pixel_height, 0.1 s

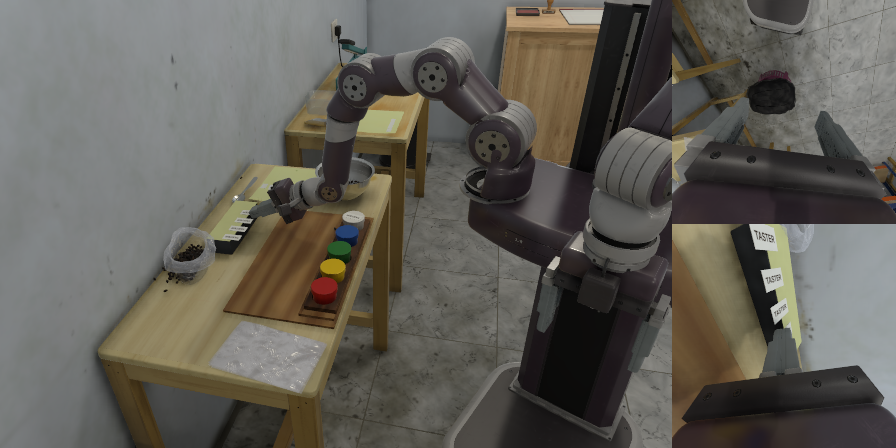R -228 708 1135, -87 43 23, -41 -90 11, 0. L 280 475 457, 0 100 0, 77 0 -63, 94. Base. Camera 755, -2 55 83, 100 4 0

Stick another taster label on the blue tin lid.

R255210049500500501500 L589336280 B500500500
